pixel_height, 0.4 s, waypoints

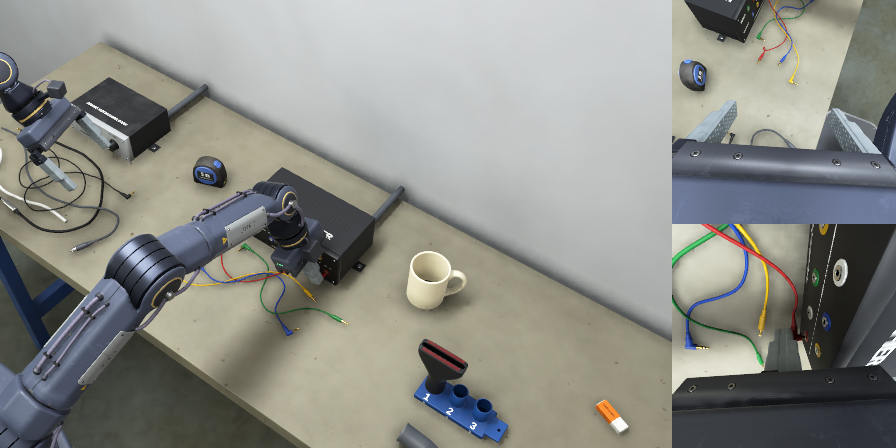R 0 1196 882, 36 93 -8, 52 -13 84, 0. L -440 996 992, 58 79 -20, -32 0 -95, 110. Camera 1233, 3 76 65, 100 -3 0

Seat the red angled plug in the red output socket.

R316274038502499498501 L086162236500500500500
